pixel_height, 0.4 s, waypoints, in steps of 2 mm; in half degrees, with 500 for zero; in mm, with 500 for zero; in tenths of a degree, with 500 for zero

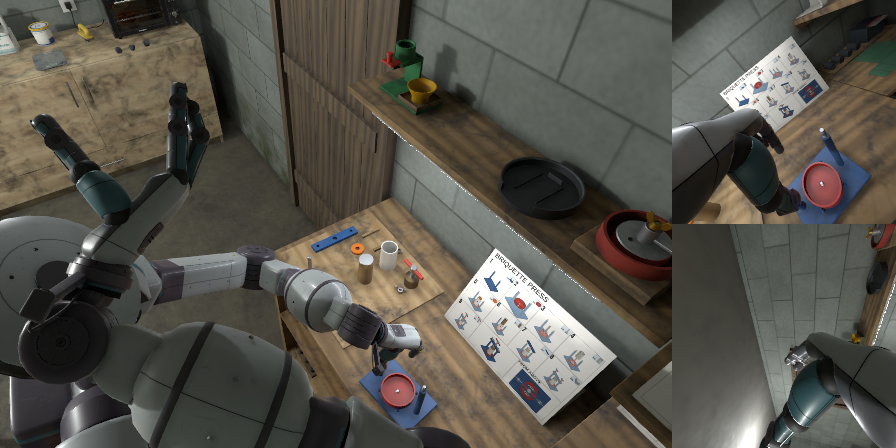R -248 284 436, -36 -60 71, 88 5 48, 119, tips 21 -14 152, 30 130 154, 6 130 155. L 161 1136 560, -1 100 1, -92 0 -39, 44, tips 21 -13 153, 22 -100 154, 9 -54 93. Base. Camera 1331, -1 73 68, 100 1 0

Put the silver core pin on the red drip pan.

R116112524500501501500t500500500 L377327110516508507483t500488500i501511500m500500500 B500501500
